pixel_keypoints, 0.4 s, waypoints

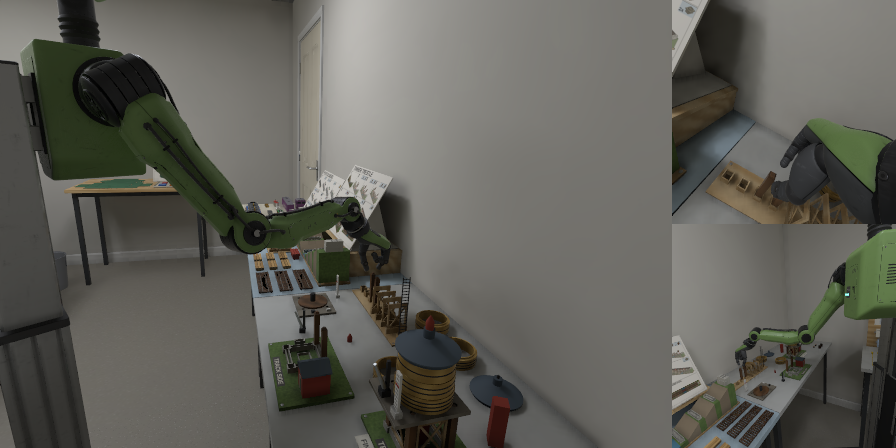R 110 125 1093, -4 91 41, 96 -7 26, 12, tips 15 28 124, 15 66 125, 6 43 74, -10 40 66. Base. Camera 524, 3 -97 -26

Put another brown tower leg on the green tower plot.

R539508510530562509543560511t500500500i500500500m500501500r500500500 B500500500
